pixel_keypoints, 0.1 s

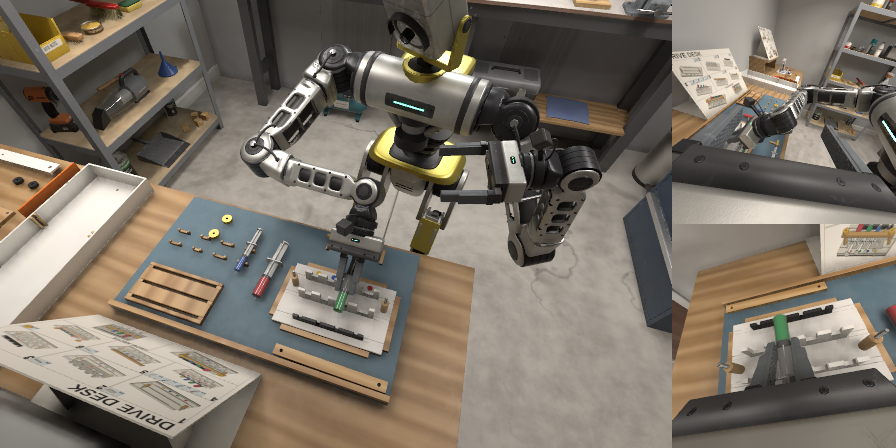R 21 136 754, -23 97 9, -95 -24 20, 20. L 202 -95 637, -97 -1 24, 16 -78 61, 110. Base. Camera 771, -1 -62 -79

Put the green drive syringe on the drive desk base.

R522517517513597519504593513 L680419500 B500500500
